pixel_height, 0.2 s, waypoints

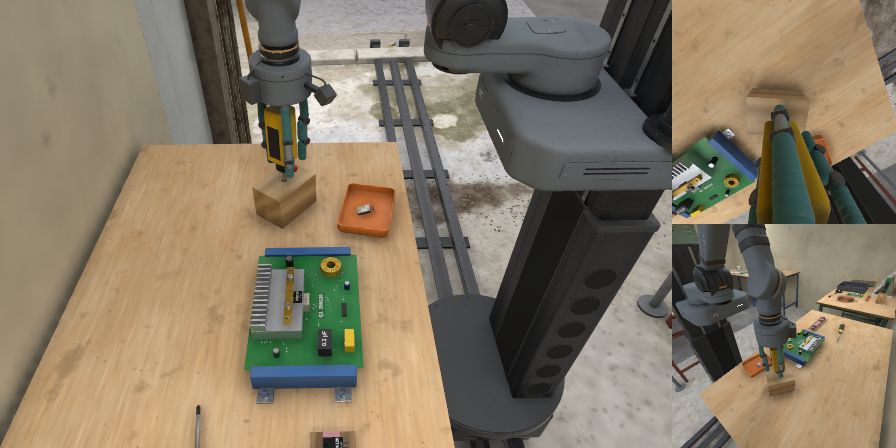R -93 541 749, -1 100 0, -17 0 99, 52. Base. Camera 657, 0 69 73, 100 0 0

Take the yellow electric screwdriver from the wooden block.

R287158115500500499491 B500500500
